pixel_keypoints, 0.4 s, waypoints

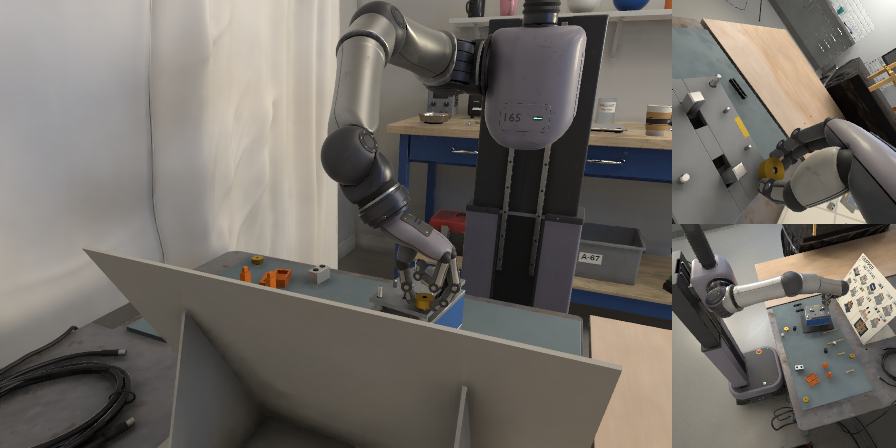R 113 92 606, 0 95 31, 94 10 -33, 18, tips 13 23 104, 19 54 105, 5 52 106, -8 36 47. Base. Camera 1146, 0 -95 -31

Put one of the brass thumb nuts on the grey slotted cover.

R592469502579601504595610499t502518495i499490497m500492497r500499501 B500500500
